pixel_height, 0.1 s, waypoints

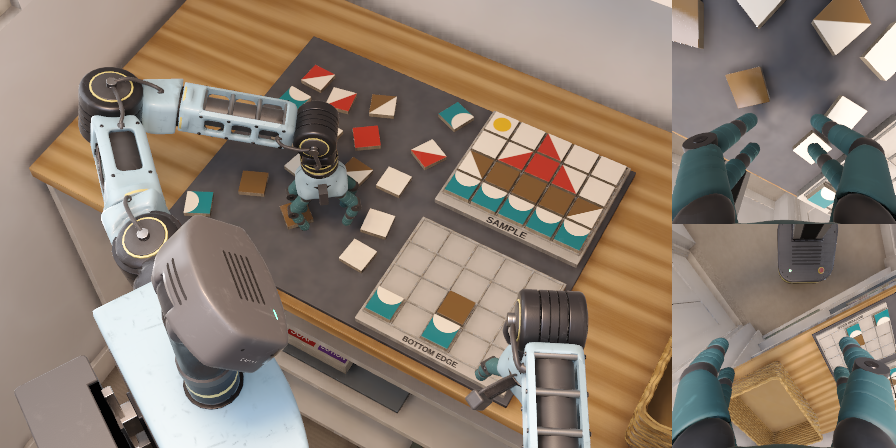R 186 1174 508, 0 100 0, -50 0 87, 112, tips 19 -66 131, 19 66 131, -19 66 131, -19 -66 131. L -73 1437 980, 1 100 0, 99 -1 11, 54, tips 18 35 131, 19 -35 131, -19 -36 131, -19 35 131. Base. Camera 1509, -3 83 55, 100 4 0

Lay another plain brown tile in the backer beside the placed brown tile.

R525407335500500500500 L295199058500477501501t500500500i500500500m500500500r500501500
